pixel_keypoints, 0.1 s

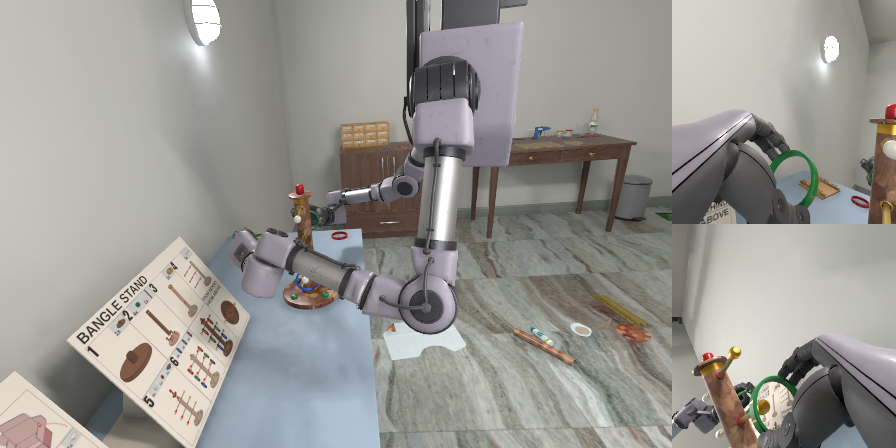R -90 -17 1238, -2 36 -93, -90 -41 -14, 62, tips 15 6 125, 24 83 126, 5 84 125, -12 42 56, -28 40 51. L -191 57 945, 15 13 98, 79 58 -19, 62, tips 16 -8 124, 24 -86 125, 5 -86 125, -12 -43 56, -28 -40 51. Base. Camera 1380, -7 -93 -36

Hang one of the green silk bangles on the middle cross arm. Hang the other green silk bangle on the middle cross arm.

R475474500481498499463484501t501512500i500495500m500494499r500500500l500500501 L416544490443549498422527488t501488499i500506500m500507499r500501501l500500500 B500500500
